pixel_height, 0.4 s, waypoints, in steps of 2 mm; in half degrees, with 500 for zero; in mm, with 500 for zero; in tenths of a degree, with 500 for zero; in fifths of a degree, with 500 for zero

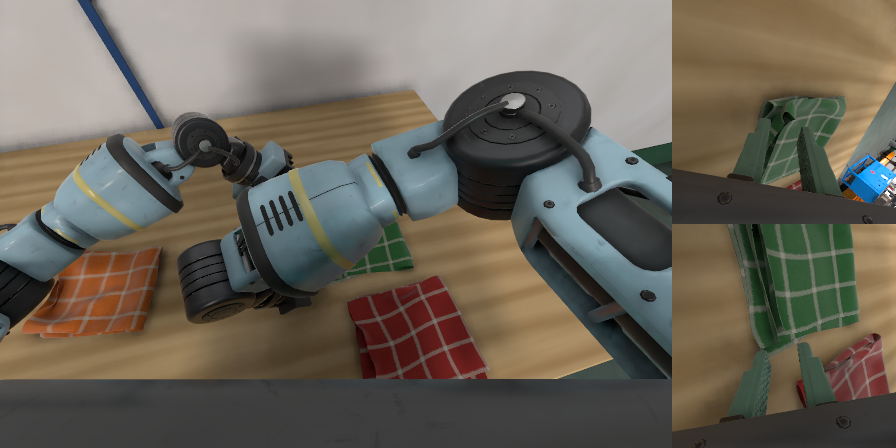R -17 441 196, 54 76 35, 77 -62 15, 27. L -65 420 351, 64 76 8, 73 -64 23, 27. Base. Head 0 55. Camera 1275, 0 82 57, 100 0 0

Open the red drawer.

R323292423499500502500 L294197433499498500500 B500500500
